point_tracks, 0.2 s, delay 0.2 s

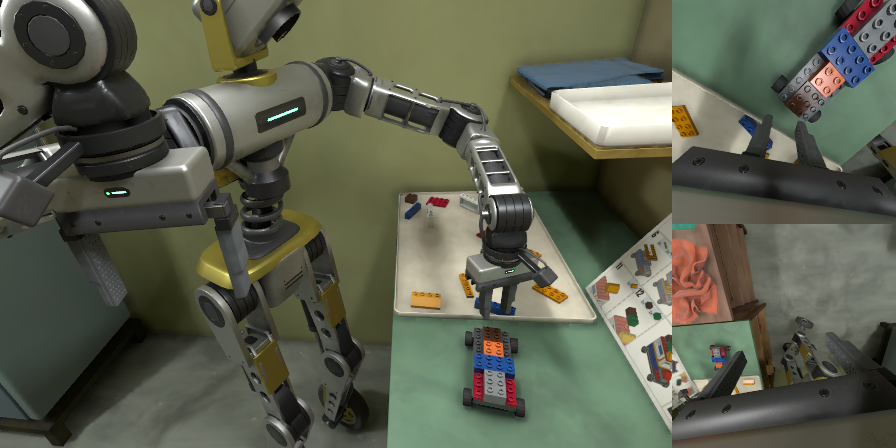R -146 56 348, 10 86 50, -99 8 7, 110. L 303 161 723, 11 86 50, -97 19 -12, 32. Base. Camera 609, -10 -86 -51
0: (125.5, 161.5, 0.287)
1: (244.7, 279.8, 0.343)
2: (107.3, 289.4, 0.352)
10: (501.5, 256.2, 0.662)
11: (481.6, 310.5, 0.719)
12: (506.9, 304.5, 0.726)
base: (0.000, 0.000, 0.000)

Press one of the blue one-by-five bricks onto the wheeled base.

0: (125.6, 161.5, 0.287)
1: (244.7, 279.9, 0.343)
2: (107.4, 289.4, 0.352)
10: (500.2, 250.3, 0.698)
11: (486.1, 306.2, 0.745)
12: (500.6, 293.1, 0.771)
